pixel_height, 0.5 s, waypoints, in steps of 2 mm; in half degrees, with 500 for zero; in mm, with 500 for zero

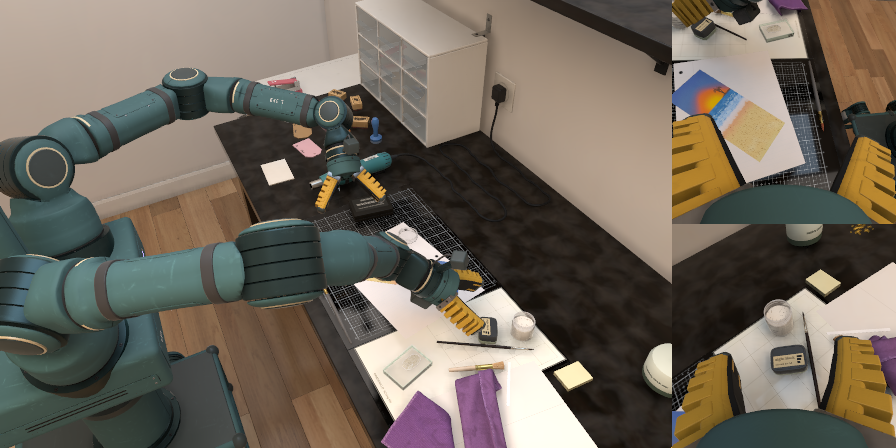R 182 786 643, 81 58 -13, -16 0 -99, 71. L -33 718 864, 13 65 -75, -99 0 -17, 85. Camera 1631, -6 66 75, 100 9 0

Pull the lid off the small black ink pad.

R484315409500500500499 L351206456500500500499
